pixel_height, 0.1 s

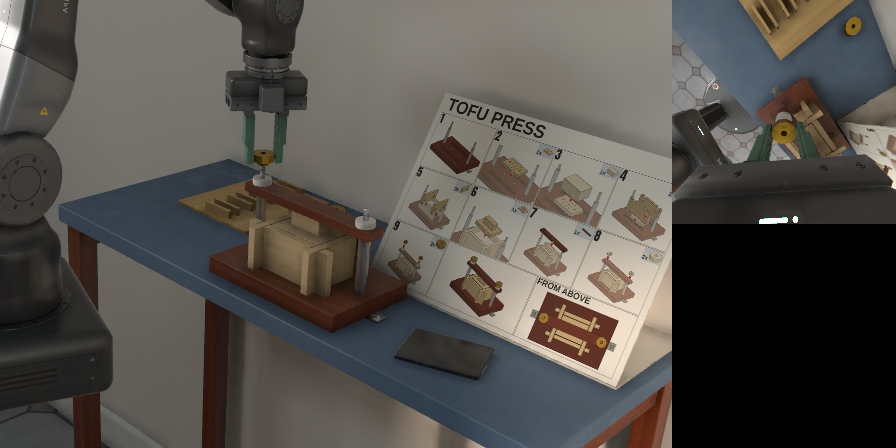R -71 523 1491, 0 100 0, 96 0 27, 32. Camera 698, 3 39 92, 100 -7 0

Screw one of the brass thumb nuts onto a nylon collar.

R263160164500500500468
